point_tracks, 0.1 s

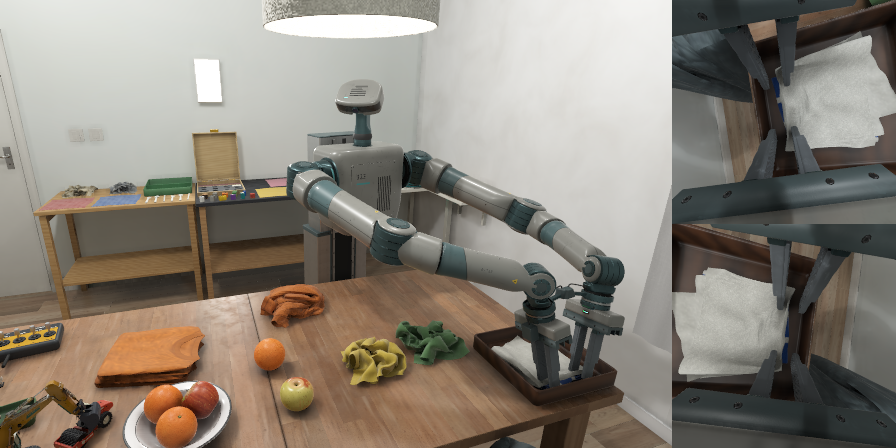R 519 377 1008, 22 95 22, 29 15 -94, 26. L 615 368 1036, -14 98 11, -29 -15 95, 27. Base. Camera 712, 0 -95 -32
0: (541.5, 333.4, 0.982)
1: (540.0, 372.5, 1.030)
2: (554.7, 381.9, 0.986)
10: (589.6, 323.6, 1.023)
11: (571.6, 364.7, 1.059)
12: (587.6, 373.8, 1.014)
base: (0.000, 0.000, 0.000)

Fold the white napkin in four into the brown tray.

0: (542.2, 328.7, 0.976)
1: (538.2, 366.8, 1.031)
2: (557.9, 379.2, 0.974)
10: (591.3, 318.9, 1.019)
11: (570.8, 359.0, 1.061)
12: (591.8, 370.7, 1.003)
